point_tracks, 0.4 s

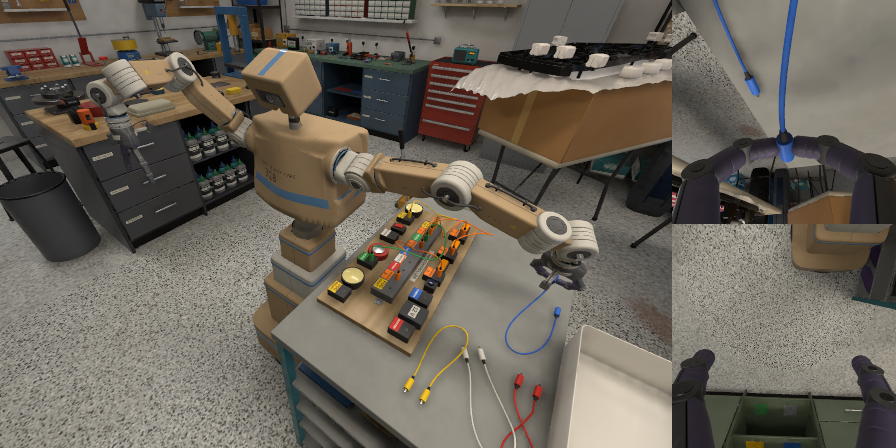R -612 -159 935, -2 81 59, 80 37 -48, 126, tips 0 -74 146, 0 74 147. L 590 154 813, 37 51 78, -65 -46 61, 8, tips 0 14 129, 0 -11 129. Base. Camera 1551, 0 -80 -60
0: (123.3, 134.3, 0.864)
1: (127.6, 165.6, 0.970)
2: (150.5, 179.0, 0.900)
3: (0.000, -0.074, 0.146)
4: (0.000, 0.074, 0.147)
10: (562.6, 261.8, 0.719)
11: (547.4, 276.9, 0.821)
12: (558.5, 282.8, 0.804)
13: (0.000, 0.014, 0.129)
14: (0.000, -0.011, 0.129)
base: (0.000, 0.000, 0.000)

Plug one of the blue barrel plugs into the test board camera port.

0: (123.4, 134.3, 0.864)
1: (127.7, 165.6, 0.969)
2: (150.5, 179.0, 0.900)
10: (561.4, 260.9, 0.715)
11: (548.0, 276.3, 0.815)
12: (555.9, 280.8, 0.803)
13: (0.000, 0.004, 0.124)
14: (0.000, 0.002, 0.123)
